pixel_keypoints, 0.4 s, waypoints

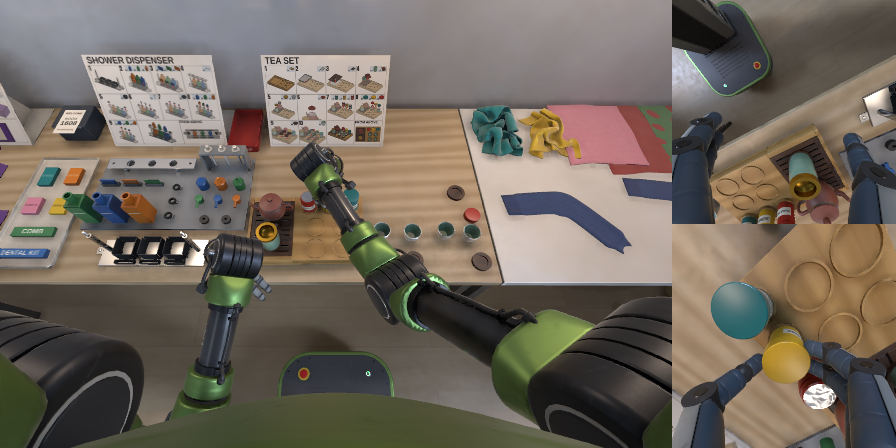R -19 -88 943, 0 47 88, -54 75 -39, 40, tips 0 -28 145, 12 29 146, -12 30 146. L -232 126 757, 0 47 88, -82 -50 26, 126, tips 0 75 145, 12 -74 146, -12 -74 146. Base. Head 0 62. Camera 1694, 0 -47 -88

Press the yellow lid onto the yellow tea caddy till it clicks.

R492421505497449502488465508t500522493i500481494m500479494 L390548500383552500427600500t500501500i500500500m500500500 B500500500 E500500
